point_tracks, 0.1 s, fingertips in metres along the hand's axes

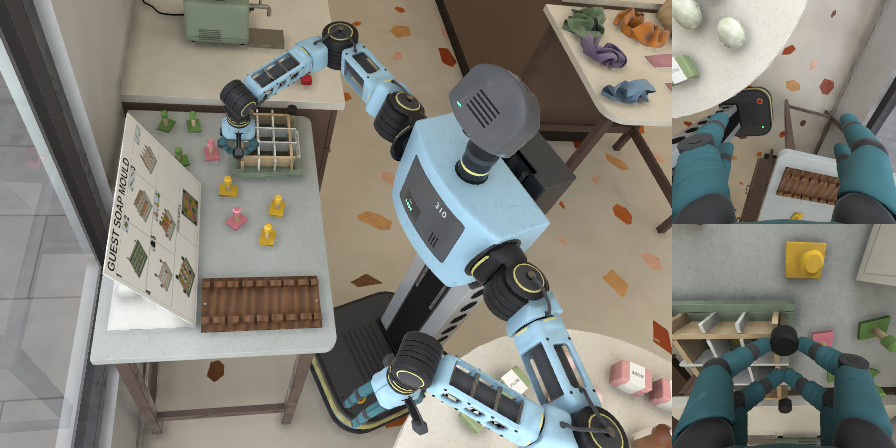R -266 -215 1419, -18 34 92, -98 0 -20, 23, tips 19 -19 130, 19 20 131, -19 6 126, -19 -7 126. L 92 336 993, -16 56 81, -92 22 -33, 112, tips 19 66 131, 19 -66 131, -19 -66 131, -19 66 131. Base. Camera 2031, 16 -56 -81
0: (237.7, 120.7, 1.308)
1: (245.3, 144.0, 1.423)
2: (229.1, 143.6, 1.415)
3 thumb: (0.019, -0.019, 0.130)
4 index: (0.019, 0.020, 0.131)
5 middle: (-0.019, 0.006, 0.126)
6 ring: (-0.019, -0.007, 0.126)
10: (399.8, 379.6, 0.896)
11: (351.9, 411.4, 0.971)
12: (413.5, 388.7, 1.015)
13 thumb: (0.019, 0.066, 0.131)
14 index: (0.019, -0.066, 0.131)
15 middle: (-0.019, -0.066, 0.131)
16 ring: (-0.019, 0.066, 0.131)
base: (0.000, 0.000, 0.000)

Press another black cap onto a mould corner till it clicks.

0: (237.4, 121.3, 1.311)
1: (242.0, 144.4, 1.424)
2: (231.6, 144.1, 1.419)
3 thumb: (0.019, 0.003, 0.121)
4 index: (0.019, -0.014, 0.112)
5 middle: (-0.019, -0.012, 0.115)
6 ring: (-0.019, 0.011, 0.115)
10: (399.7, 379.7, 0.896)
11: (351.8, 411.4, 0.972)
12: (413.4, 388.7, 1.015)
